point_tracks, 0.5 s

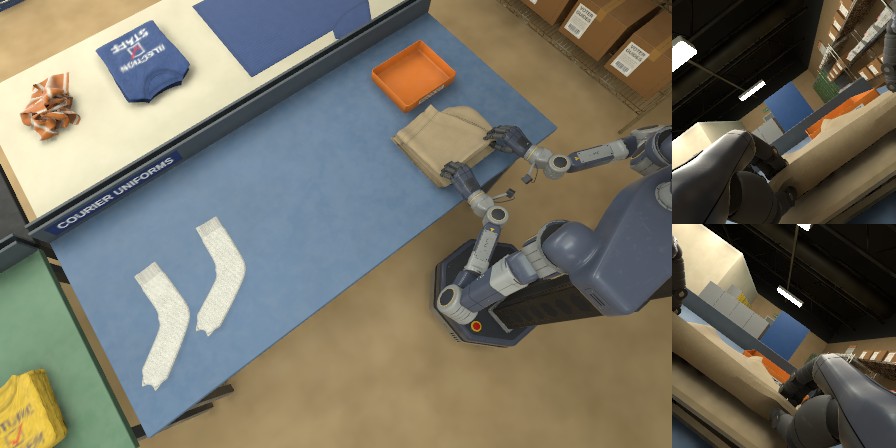R 555 -299 1326, -52 -20 83, -52 -69 -50, 3, tips 20 43 122, 21 63 127, 4 60 126, -13 56 122, -28 57 109. L 405 -185 1288, -33 -34 88, 38 80 46, 5, tips 17 -42 122, 21 -62 126, 4 -61 126, -13 -56 122, -28 -57 109. Base. Camera 2016, -1 -33 -94
0: (519.4, 140.9, 1.226)
1: (489.4, 142.9, 1.332)
2: (487.3, 137.7, 1.320)
3: (0.020, 0.043, 0.122)
4: (0.021, 0.063, 0.127)
5: (0.004, 0.060, 0.126)
6: (-0.013, 0.056, 0.122)
7: (-0.028, 0.057, 0.109)
10: (472.6, 178.4, 1.183)
11: (450.9, 173.3, 1.294)
12: (449.3, 167.3, 1.283)
13: (0.017, -0.042, 0.122)
14: (0.021, -0.062, 0.126)
15: (0.004, -0.061, 0.126)
16: (-0.013, -0.056, 0.122)
17: (-0.028, -0.057, 0.109)
base: (0.000, 0.000, 0.000)

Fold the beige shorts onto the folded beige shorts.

0: (524.8, 144.5, 1.216)
1: (495.6, 150.0, 1.330)
2: (490.6, 137.0, 1.301)
3: (0.014, 0.021, 0.125)
4: (0.021, 0.072, 0.125)
5: (0.004, 0.072, 0.125)
6: (-0.012, 0.072, 0.122)
7: (-0.028, 0.074, 0.109)
10: (477.8, 182.3, 1.172)
11: (456.6, 180.9, 1.291)
12: (452.8, 166.6, 1.265)
13: (0.015, -0.021, 0.124)
14: (0.021, -0.072, 0.125)
15: (0.004, -0.072, 0.125)
16: (-0.013, -0.072, 0.121)
17: (-0.028, -0.074, 0.109)
